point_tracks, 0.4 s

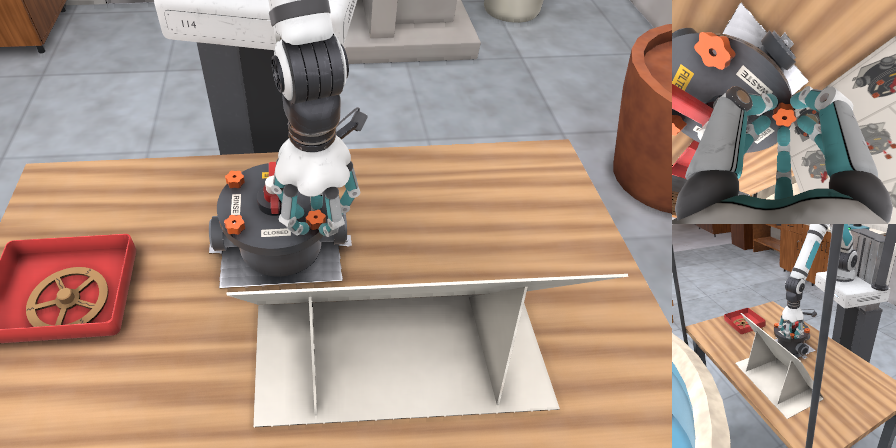R -31 -13 792, -1 65 76, -6 76 -65, 36, tips 0 -26 147, 26 -9 146, 16 21 146, -15 21 146, -25 -8 147. Camera 724, 1 -65 -76
0: (312.1, 153.7, 0.700)
1: (315.8, 200.3, 0.810)
2: (312.5, 228.5, 0.773)
3: (0.000, -0.026, 0.147)
4: (0.026, -0.009, 0.146)
5: (0.016, 0.021, 0.146)
6: (-0.015, 0.021, 0.146)
7: (-0.025, -0.008, 0.147)

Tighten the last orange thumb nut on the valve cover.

0: (312.3, 153.9, 0.700)
1: (301.4, 204.2, 0.804)
2: (327.8, 224.5, 0.779)
3: (0.000, -0.027, 0.146)
4: (0.026, -0.009, 0.147)
6: (-0.016, 0.021, 0.146)
7: (-0.026, -0.008, 0.146)
